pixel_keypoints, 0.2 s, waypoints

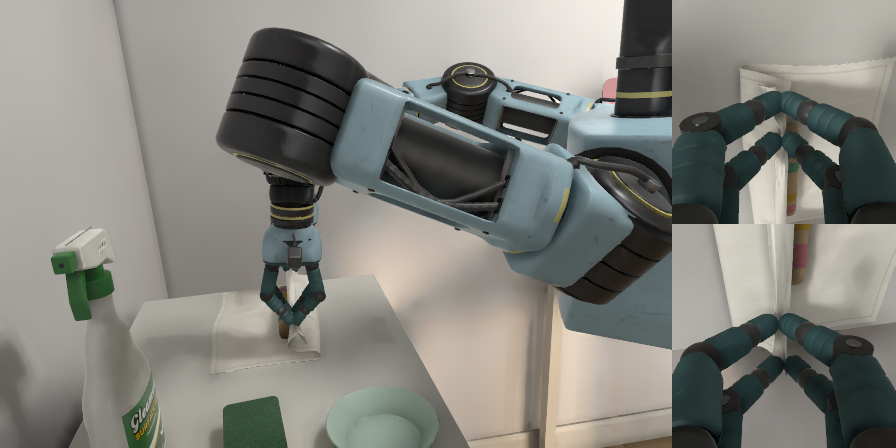R -88 65 939, -15 91 39, -98 -8 -17, 0, tips 19 -11 132, 19 4 132, -19 7 133, -19 -8 133. L -65 127 732, -3 96 28, -99 0 -12, 0, tips 19 3 129, 19 -7 129, -19 -9 132, -19 6 133. Base. Camera 399, -7 -95 -29

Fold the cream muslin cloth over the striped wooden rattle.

R446479494438565500427562498t500524487i500468477m500465476r500535476 L433529501422645500436645500t500484490i500525484m500533477r500465475 B500500500
